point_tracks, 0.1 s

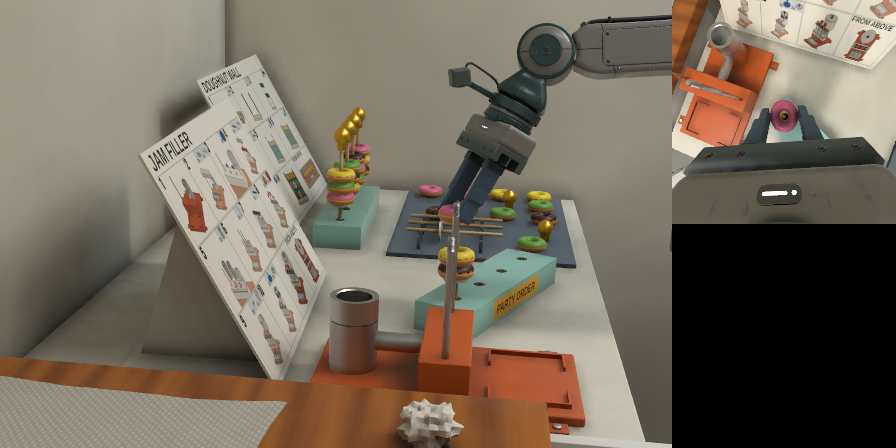R 156 -20 1299, -49 87 8, -28 -24 93, 40. Base. Camera 485, 2 -96 -27
0: (503.9, 125.7, 1.290)
1: (466.4, 213.3, 1.271)
2: (447.7, 202.4, 1.327)
base: (0.000, 0.000, 0.000)

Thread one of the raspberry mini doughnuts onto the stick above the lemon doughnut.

0: (501.9, 144.6, 1.299)
1: (465.6, 231.8, 1.279)
2: (447.5, 221.7, 1.333)
